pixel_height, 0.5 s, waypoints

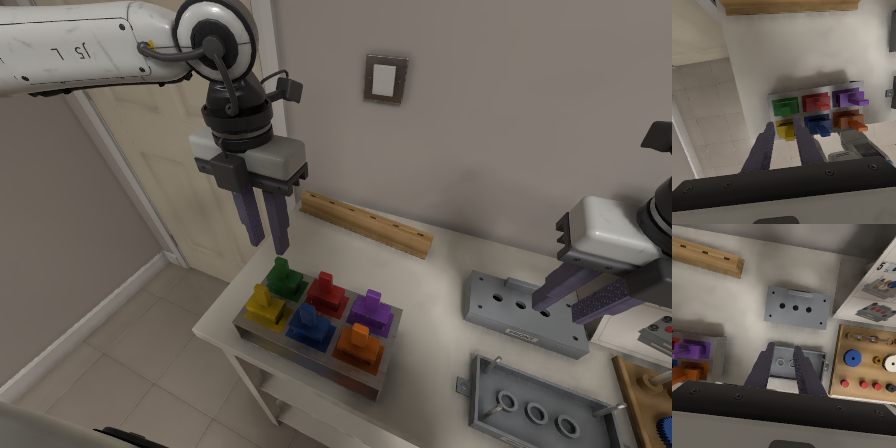R 287 313 181, 8 98 18, 92 0 -39, 34. L -101 304 286, 0 100 0, 92 0 -40, 34. Base. Camera 501, 0 69 73, 100 0 0

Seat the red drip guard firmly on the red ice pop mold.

R561305188500500500500 L322268158500500500542 B500500500
